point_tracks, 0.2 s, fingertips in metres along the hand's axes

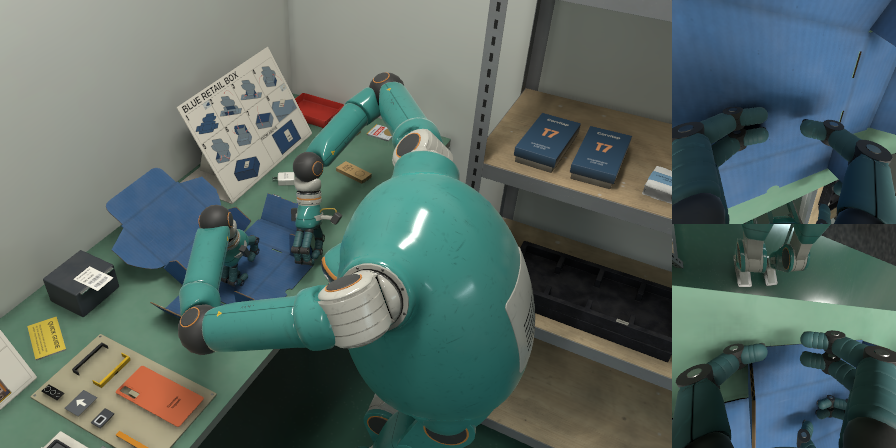R -61 93 1724, 2 97 24, -36 23 -90, 32, tips 0 -26 130, 12 24 131, -12 24 130. L -219 110 1748, 19 50 85, 46 -81 37, 31, tips 0 25 130, 12 -24 131, -12 -23 130. Base. Camera 1201, -1 -78 -63
0: (308.6, 213.3, 1.695)
1: (314.3, 258.4, 1.747)
2: (305.7, 264.4, 1.700)
3 thumb: (0.000, -0.026, 0.130)
4 index: (0.012, 0.024, 0.131)
5 middle: (-0.012, 0.024, 0.130)
10: (231.1, 244.6, 1.646)
11: (251.4, 258.8, 1.757)
12: (240.8, 276.1, 1.738)
13 thumb: (0.000, 0.025, 0.130)
14 index: (0.012, -0.024, 0.131)
15 middle: (-0.012, -0.023, 0.130)
base: (0.000, 0.000, 0.000)

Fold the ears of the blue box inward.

0: (303.8, 208.7, 1.694)
1: (308.8, 253.8, 1.747)
2: (300.3, 259.7, 1.700)
3 thumb: (0.000, -0.026, 0.131)
4 index: (0.012, 0.025, 0.131)
5 middle: (-0.012, 0.024, 0.131)
10: (230.8, 249.6, 1.652)
11: (252.1, 261.9, 1.764)
12: (241.5, 279.9, 1.746)
13 thumb: (0.000, 0.026, 0.130)
14 index: (0.012, -0.026, 0.133)
15 middle: (-0.012, -0.025, 0.132)
